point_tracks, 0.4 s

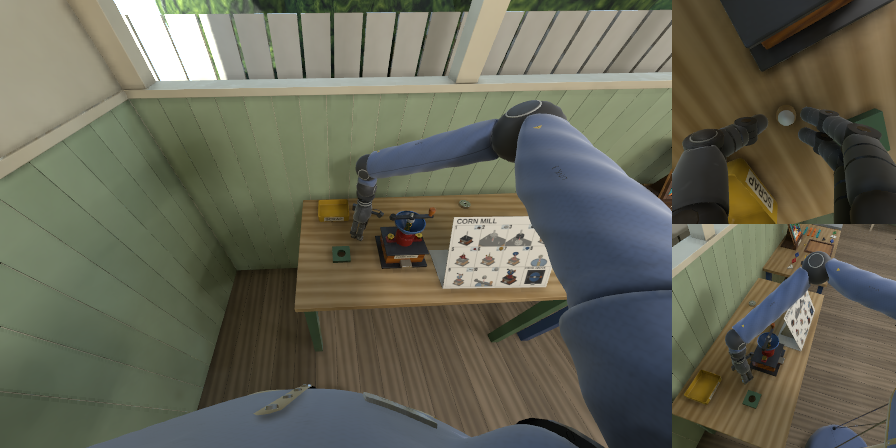R 117 34 1056, 0 67 74, -46 66 -60, 41, tips 0 -33 176, 15 31 178, -15 31 178. Base. Camera 1613, 0 -67 -74
0: (362.2, 212.3, 0.967)
1: (362.4, 225.8, 1.075)
2: (357.3, 234.7, 1.038)
3: (0.000, -0.033, 0.176)
4: (0.015, 0.031, 0.178)
5: (-0.015, 0.031, 0.178)
base: (0.000, 0.000, 0.000)

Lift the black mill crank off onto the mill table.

0: (362.6, 210.4, 0.959)
1: (362.8, 224.4, 1.066)
2: (357.6, 233.2, 1.029)
base: (0.000, 0.000, -0.001)
